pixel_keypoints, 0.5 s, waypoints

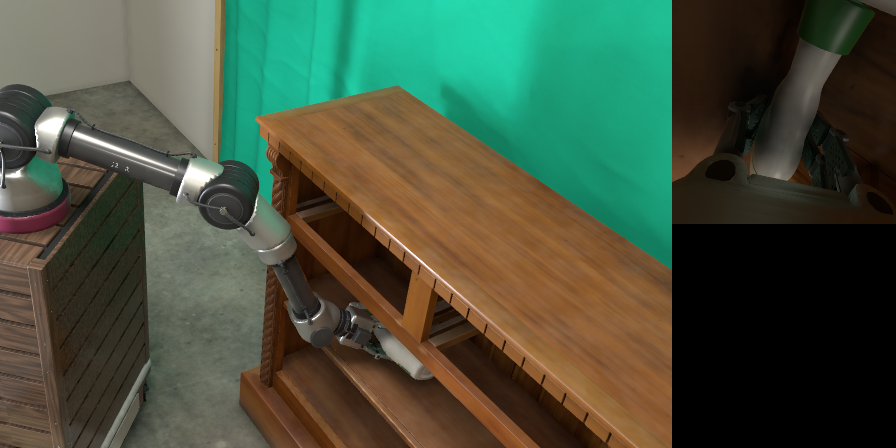R 138 280 1980, 82 33 47, 47 -85 -22, 55. Camera 1860, 10 -81 -57

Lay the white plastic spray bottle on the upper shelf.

R516652501545700502568644498
